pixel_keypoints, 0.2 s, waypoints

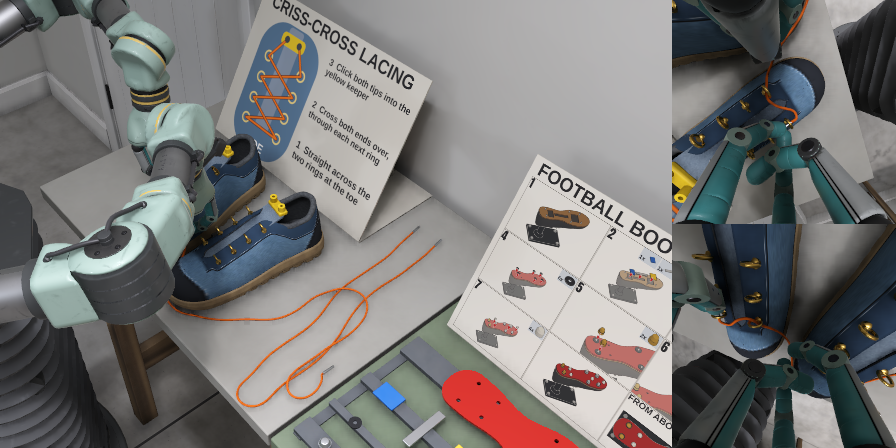R -244 2 1316, -13 54 83, 47 77 -42, 18, tips 0 24 115, 12 7 147, -12 7 147. L -288 -66 1372, 1 82 57, -69 42 -59, 10, tips 0 -28 102, 6 -3 144, -5 -3 144. Base. Camera 1000, 0 -72 -70

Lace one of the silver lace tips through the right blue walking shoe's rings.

R341435486339484489349515487t500500500i500500500m500500500 L319345500320446499337434501t500500500i486500493m516502491 B500500500
